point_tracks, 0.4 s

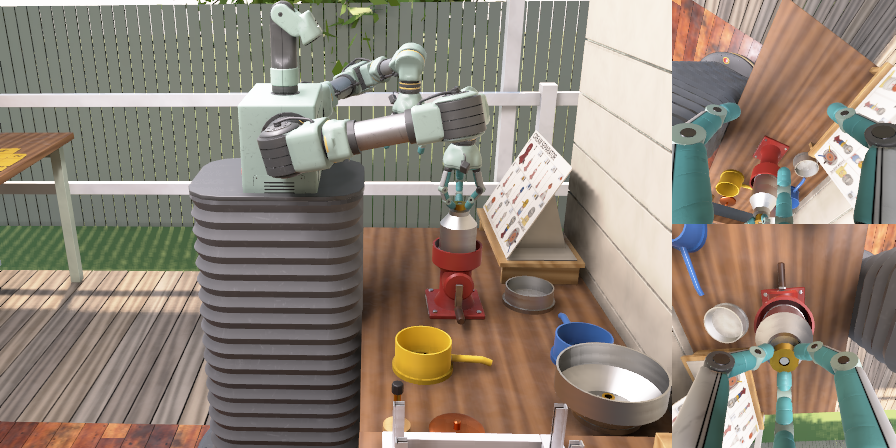R 305 -54 1712, 1 93 36, -81 -20 55, 27, tips 0 -22 146, 19 11 146, -18 11 146. L 209 -230 2002, 1 93 36, 54 -31 78, 108, tips 0 62 147, 54 -31 147, -54 -31 147. Base. Camera 861, -1 -93 -36
0: (461.6, 153.8, 1.669)
1: (467.7, 202.8, 1.699)
2: (450.3, 199.3, 1.726)
3: (0.000, -0.022, 0.146)
4: (0.019, 0.011, 0.146)
5: (-0.018, 0.011, 0.146)
10: (408.6, 101.6, 1.959)
11: (417.6, 138.3, 2.052)
12: (397.1, 148.1, 1.952)
13: (0.000, 0.062, 0.147)
14: (0.054, -0.031, 0.147)
15: (-0.054, -0.031, 0.147)
base: (0.000, 0.000, 0.000)

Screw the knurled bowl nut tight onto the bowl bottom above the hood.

0: (461.4, 153.9, 1.669)
1: (459.6, 203.3, 1.698)
2: (457.9, 198.9, 1.728)
3: (0.000, -0.011, 0.142)
4: (0.005, 0.004, 0.140)
5: (-0.005, 0.004, 0.140)
10: (408.6, 101.6, 1.959)
11: (417.6, 138.3, 2.052)
12: (397.0, 148.2, 1.952)
